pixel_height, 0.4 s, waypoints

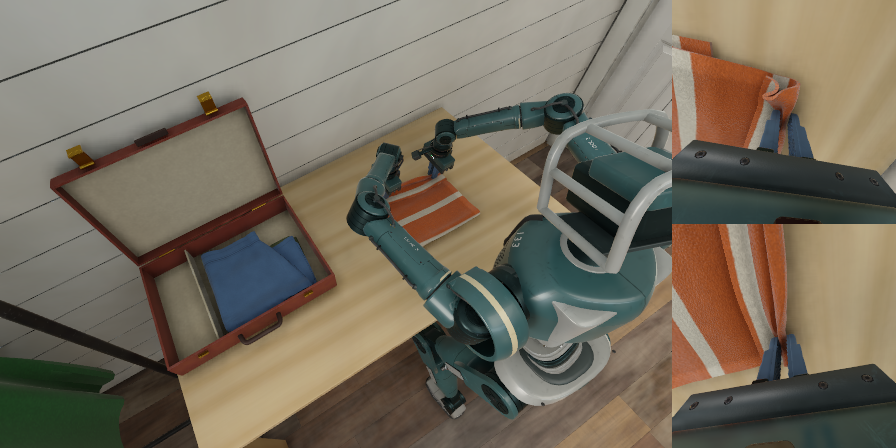R 258 977 824, -3 100 7, -49 -8 87, 10. L 78 977 745, -4 100 6, -49 -8 87, 13. Base. Camera 1006, -8 84 54, 100 9 0

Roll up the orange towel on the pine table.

R432172029499500499527 L383192029499500499519 B501500500
